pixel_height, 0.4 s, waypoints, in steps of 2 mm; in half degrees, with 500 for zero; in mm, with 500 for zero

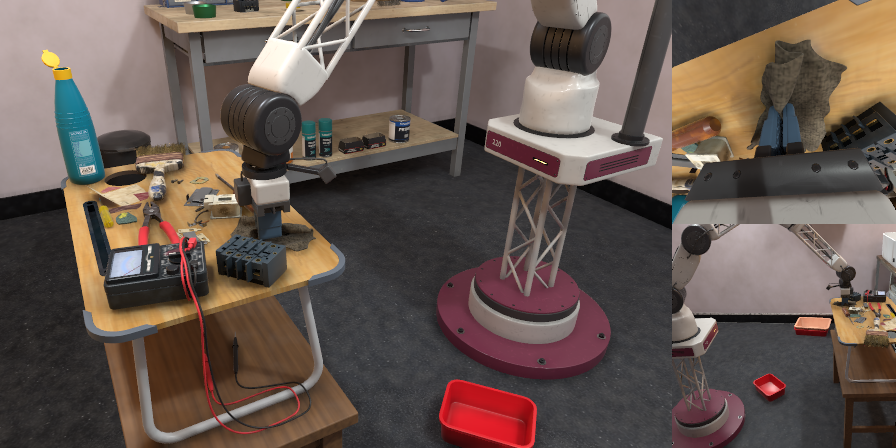R -113 424 773, 0 100 0, 36 0 -93, 4. Camera 1155, 0 47 88, 100 0 0

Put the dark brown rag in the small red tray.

R285229363500500499496
